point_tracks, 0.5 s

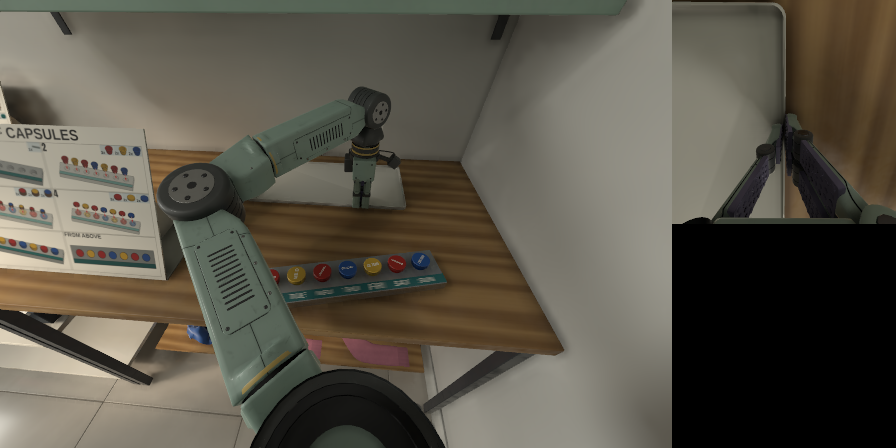R 68 -63 667, 1 72 70, -9 70 -71, 3. Base. Head 6 45. Camera 1247, 0 -71 -70
0: (363.0, 161.5, 0.583)
1: (359.8, 197.7, 0.675)
2: (359.6, 202.8, 0.659)
base: (0.000, 0.000, 0.000)
head: (0.105, 0.777)

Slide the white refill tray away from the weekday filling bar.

0: (348.9, 152.8, 0.613)
1: (347.6, 188.7, 0.705)
2: (347.3, 192.9, 0.690)
